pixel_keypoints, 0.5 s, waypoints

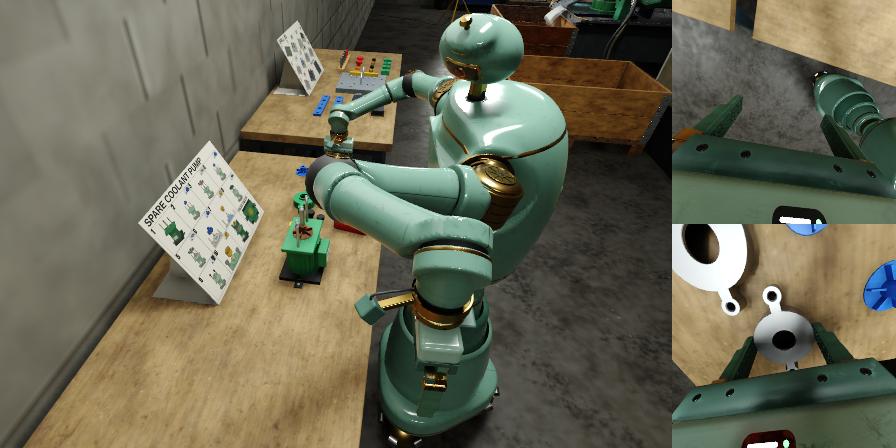R 9 -232 1608, -2 78 63, -99 -11 11, 78. L 118 194 550, -1 78 63, 10 -62 78, 110. Base. Camera 853, 2 -78 -63

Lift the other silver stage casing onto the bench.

R502372500516414499486410500 L600625500 B500500500
